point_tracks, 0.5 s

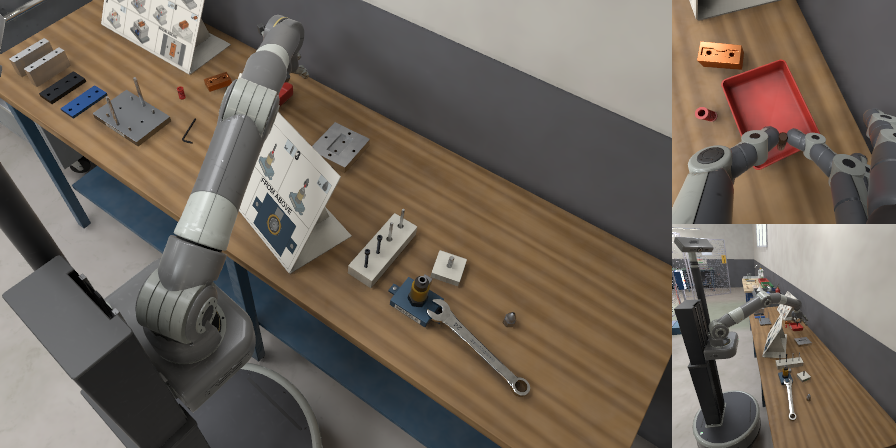R -187 -430 1703, -21 11 97, 88 -41 24, 7, tips 0 -17 175, 30 98 175, 0 12 177, -30 96 176. Base. Camera 1237, 1 -58 -81
0: (275.8, 59.8, 1.587)
1: (266.9, 77.1, 1.700)
2: (275.2, 73.9, 1.706)
3: (0.000, -0.017, 0.175)
4: (0.030, 0.098, 0.175)
5: (0.000, 0.012, 0.177)
6: (-0.030, 0.096, 0.176)
base: (0.000, 0.000, 0.000)

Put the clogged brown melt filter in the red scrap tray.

0: (276.7, 70.2, 1.617)
1: (268.9, 86.2, 1.731)
2: (275.0, 83.8, 1.736)
3: (0.000, -0.011, 0.173)
5: (0.000, 0.002, 0.173)
